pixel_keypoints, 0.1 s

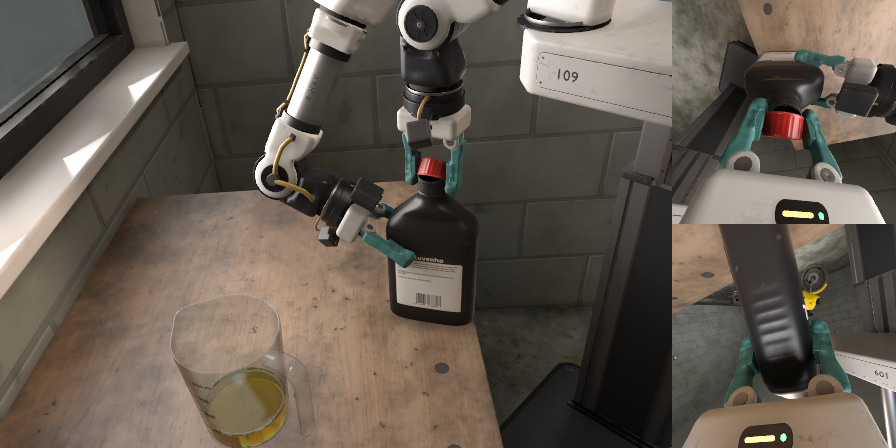R 97 22 767, 88 48 -1, 31 -56 76, 56. L 120 -59 705, 9 82 56, -83 -25 50, 36. Camera 579, -9 -82 -56

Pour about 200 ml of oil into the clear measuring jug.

R493460498567545503577502495 L596300505584426510607449501
